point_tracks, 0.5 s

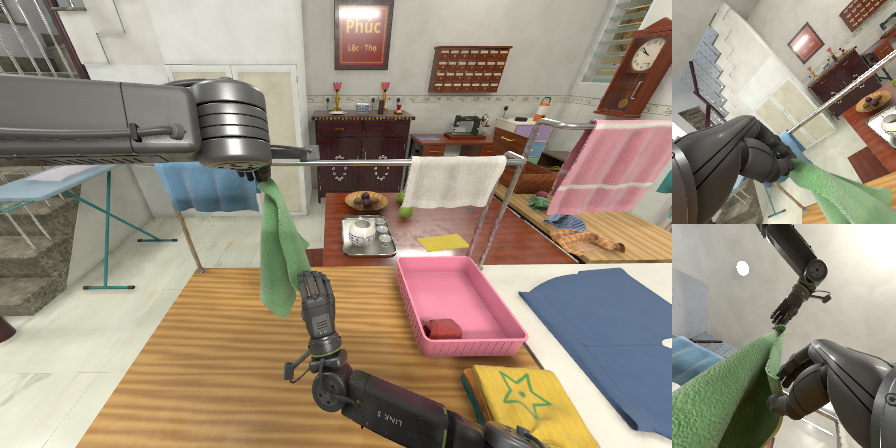R -71 122 524, -34 -60 72, 4 -78 -62, 17, tips 13 22 104, 17 52 105, 4 52 105, -11 51 103, -23 55 92. L -128 -86 435, -11 51 85, 22 85 -48, 0, tips 12 -38 103, 19 -45 106, 4 -35 103, -11 -38 102, -24 -40 92. Base. Head 0 32. Camera 1447, 0 -85 -53
0: (318.0, 331.5, 0.437)
1: (302.1, 285.4, 0.536)
2: (301.3, 274.3, 0.512)
3: (0.013, 0.022, 0.104)
4: (0.017, 0.052, 0.105)
5: (0.004, 0.052, 0.105)
6: (-0.011, 0.051, 0.103)
7: (-0.023, 0.055, 0.092)
10: (250.6, 115.0, 0.333)
11: (263.4, 178.9, 0.431)
12: (262.5, 170.4, 0.440)
13: (0.012, -0.038, 0.103)
14: (0.019, -0.045, 0.106)
15: (0.004, -0.035, 0.103)
16: (-0.011, -0.038, 0.102)
17: (-0.024, -0.040, 0.092)
base: (0.000, 0.000, 0.000)
head: (0.001, 0.557)

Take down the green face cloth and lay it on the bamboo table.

0: (318.1, 333.8, 0.441)
1: (302.1, 285.7, 0.535)
2: (301.7, 279.7, 0.523)
3: (0.013, 0.029, 0.104)
4: (0.017, 0.041, 0.105)
5: (0.004, 0.041, 0.105)
6: (-0.011, 0.040, 0.102)
7: (-0.024, 0.044, 0.092)
10: (250.4, 114.9, 0.333)
11: (263.3, 178.9, 0.431)
12: (262.4, 170.4, 0.440)
13: (0.017, -0.065, 0.086)
14: (0.015, -0.023, 0.096)
15: (0.004, -0.032, 0.100)
16: (-0.011, -0.039, 0.102)
head: (0.001, 0.559)
